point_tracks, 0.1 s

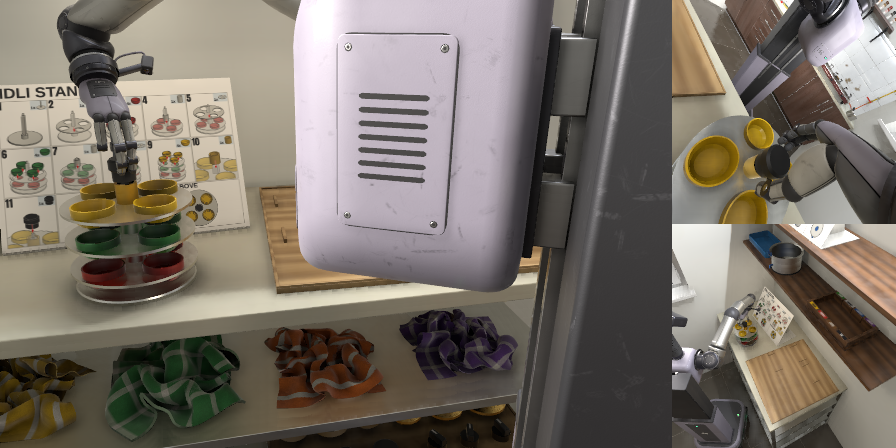R -306 -91 796, 0 94 35, 50 30 -81, 54, tips 12 6 105, 20 72 106, 5 73 106, -8 34 55. Base. Camera 384, 0 -94 -35
0: (108.9, 73.2, 0.754)
1: (116.3, 154.4, 0.826)
2: (125.7, 165.3, 0.766)
3: (0.012, 0.006, 0.105)
4: (0.020, 0.072, 0.106)
5: (0.005, 0.073, 0.106)
6: (-0.008, 0.034, 0.055)
base: (0.000, 0.000, 0.000)

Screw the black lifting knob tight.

0: (108.6, 73.1, 0.753)
1: (117.0, 155.5, 0.819)
2: (124.3, 164.1, 0.772)
3: (0.012, 0.016, 0.105)
4: (0.020, 0.063, 0.106)
5: (0.005, 0.063, 0.106)
